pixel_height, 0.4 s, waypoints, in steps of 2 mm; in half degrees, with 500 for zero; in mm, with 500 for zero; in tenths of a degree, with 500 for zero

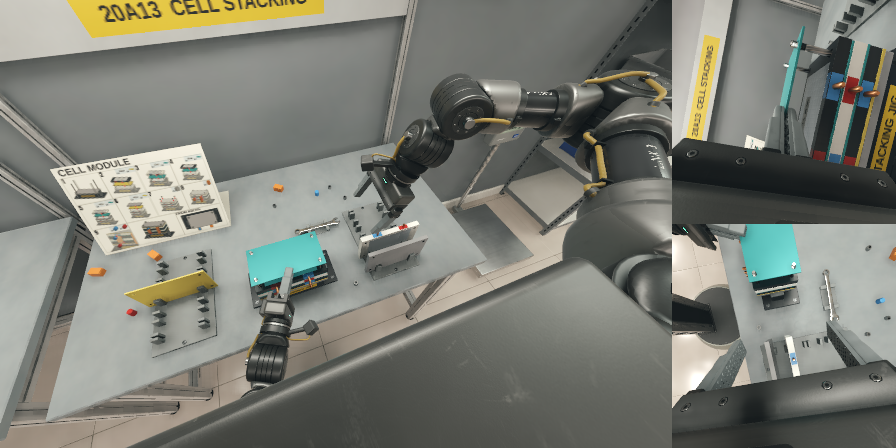R 78 468 381, -43 90 -3, -33 -13 93, 101. L -123 591 270, 10 0 100, 0 100 0, 2. Base. Camera 1601, 0 81 59, 100 0 0

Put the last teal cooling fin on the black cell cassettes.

R382214538490500497436 L289276495494500498498 B500500500
